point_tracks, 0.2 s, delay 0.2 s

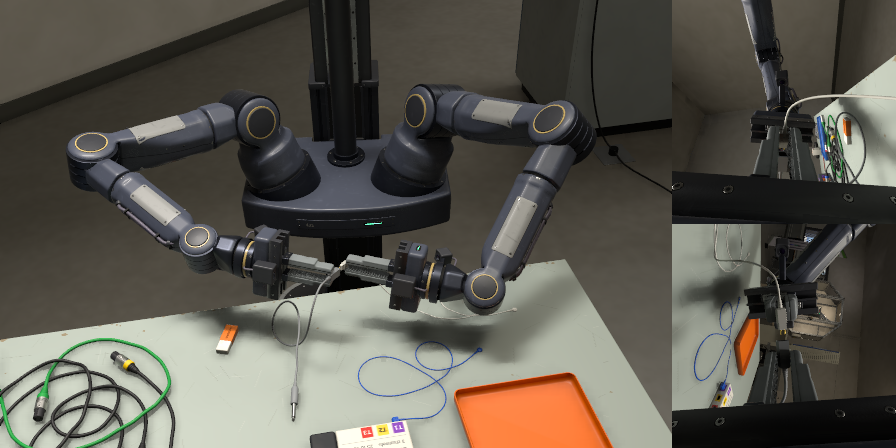R -18 84 1217, 96 18 -21, 8 -90 -43, 12. L 30 71 1251, -96 -18 21, -8 90 42, 9. Camera 1749, -6 -79 -61
0: (256.9, 259.6, 1.242)
1: (323.7, 281.9, 1.224)
2: (325.1, 264.9, 1.210)
10: (421.2, 278.5, 1.225)
11: (351.5, 272.0, 1.257)
12: (353.1, 257.0, 1.245)

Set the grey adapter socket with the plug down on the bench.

0: (256.9, 259.6, 1.242)
1: (324.0, 278.7, 1.221)
2: (324.9, 268.1, 1.213)
10: (419.2, 280.7, 1.218)
11: (349.6, 271.6, 1.249)
12: (350.6, 261.4, 1.240)
